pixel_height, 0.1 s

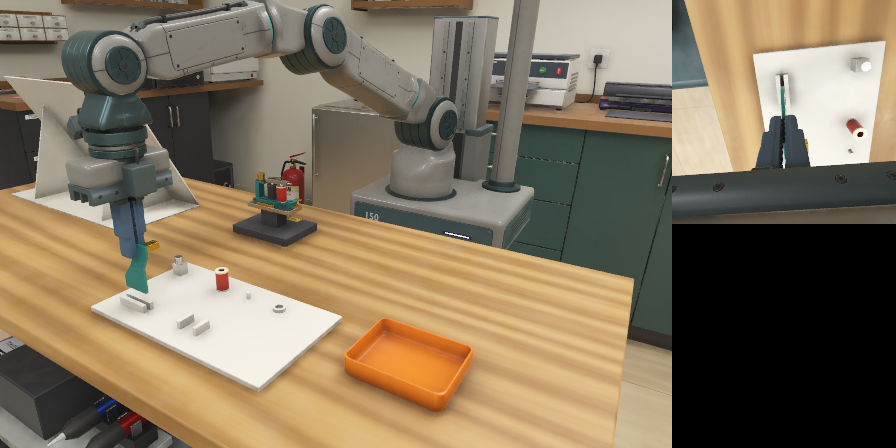R -258 254 573, 0 100 0, 54 0 84, 3. Base. Camera 353, 0 36 93, 100 -1 0

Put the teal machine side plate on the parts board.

R132247098500500500497 B500500500
